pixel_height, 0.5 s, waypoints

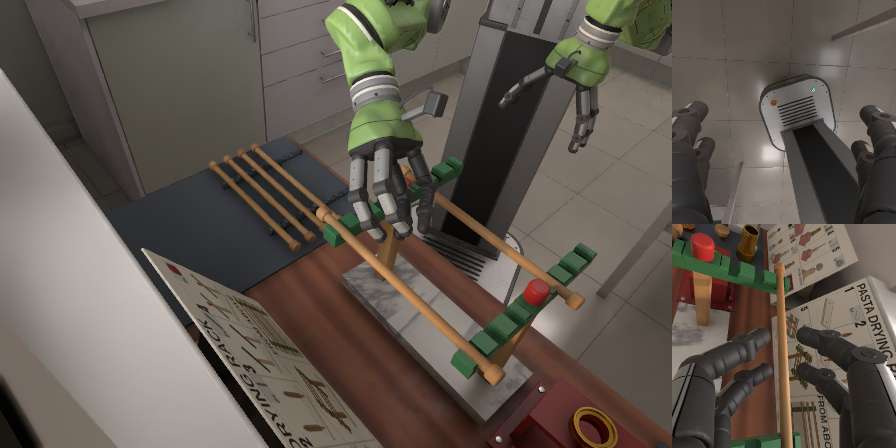R 99 382 366, 21 58 -79, -71 -46 -53, 22, tips 18 -19 147, 18 19 146, -18 19 146, -18 -19 147. L 403 439 703, -14 99 1, -67 -10 74, 126, tips 18 74 147, 18 -74 147, -18 -74 147, -18 74 147. Base. Camera 652, 4 72 69, 100 -5 0

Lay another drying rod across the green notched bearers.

R325145260505496493501t500500500i500500500m500500500r500500500 L542119214500500500500 B500500500
